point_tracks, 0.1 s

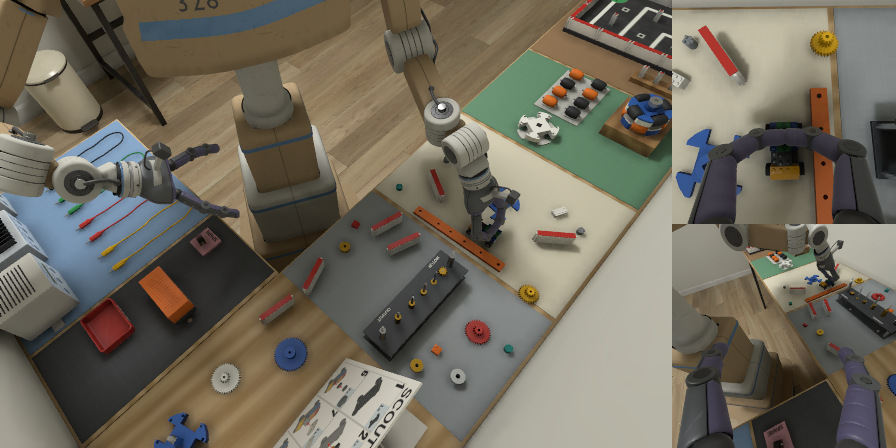R -214 -82 804, 79 -6 60, 35 86 -37, 126, tips 0 -74 146, 0 74 147. L 347 21 939, 44 72 54, -67 66 -34, 0, tips 0 6 126, 0 -5 127. Base. Camera 865, -8 -52 -85
0: (153.7, 178.7, 0.732)
1: (211.6, 148.1, 0.832)
2: (230.8, 212.2, 0.777)
3: (0.000, -0.074, 0.146)
4: (0.000, 0.074, 0.147)
10: (479.5, 191.0, 0.875)
11: (491.1, 235.9, 0.936)
12: (496.1, 229.8, 0.942)
13: (0.000, 0.006, 0.126)
14: (0.000, -0.005, 0.127)
base: (0.000, 0.000, 0.000)

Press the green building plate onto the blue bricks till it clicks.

0: (154.2, 179.5, 0.731)
1: (212.1, 148.6, 0.831)
2: (231.4, 212.9, 0.776)
10: (480.0, 189.8, 0.872)
11: (491.3, 234.7, 0.933)
12: (496.4, 228.6, 0.940)
13: (0.000, 0.005, 0.130)
14: (0.000, -0.004, 0.130)
